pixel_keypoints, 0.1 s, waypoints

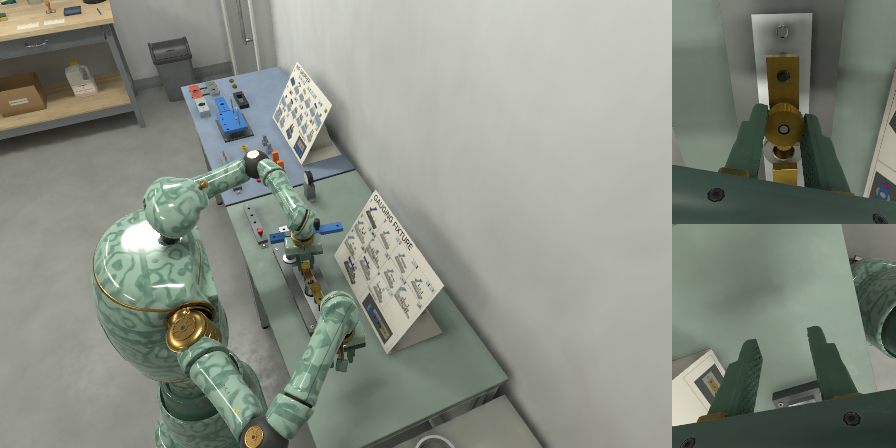R 11 335 1130, 2 70 71, -96 20 -17, 38. L -97 134 1465, 1 70 71, 99 -12 10, 27. Base. Camera 1252, -2 -70 -71

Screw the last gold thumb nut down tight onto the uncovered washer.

R503662500515696501492705500 L467523500471563495467558504 B500500500
